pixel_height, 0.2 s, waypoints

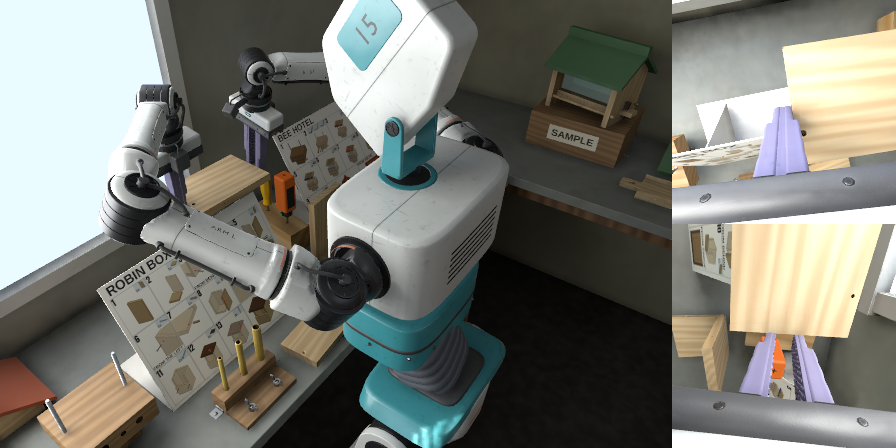R -200 669 1122, -12 98 16, -75 -19 64, 20. L -344 672 952, -5 99 13, 65 -7 76, 0. Base. Camera 985, -1 61 79, 100 1 0

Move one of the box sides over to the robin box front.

R254164317497499502499 L185202316503501497501 B500500500
